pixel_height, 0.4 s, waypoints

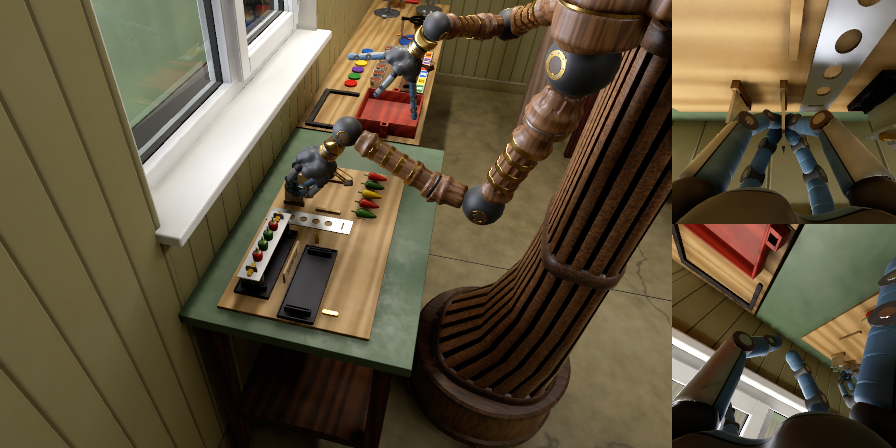R 165 728 1482, -52 83 20, -40 -3 -92, 16, tips 0 -18 179, 146 0 157, 0 18 179, -146 0 157. L -110 904 1158, -55 82 14, 39 40 -83, 5, tips 0 12 178, 12 -1 178, 1 -12 178, -11 1 177. Camera 981, 1 67 74, 100 -2 0

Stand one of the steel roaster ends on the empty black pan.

R379090252500500500499t500500500i500500500m500500500r500500500 L292175147499500499495t500486491i480504487m499519487r518497489
